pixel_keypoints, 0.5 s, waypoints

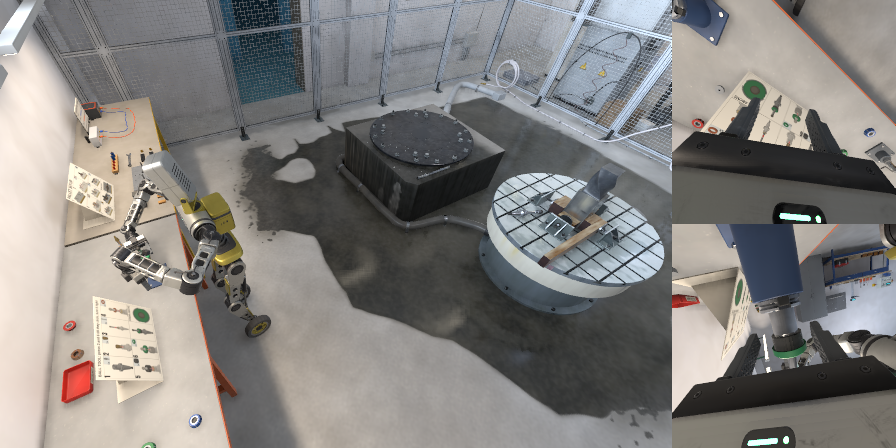R -1082 178 1744, 65 68 -34, 74 -48 47, 70. L -875 270 1411, -2 68 73, 79 46 -40, 65. Base. Camera 1570, 1 -68 -73

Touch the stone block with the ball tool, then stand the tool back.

R304534492305563493321549493 L296564500 B500500500
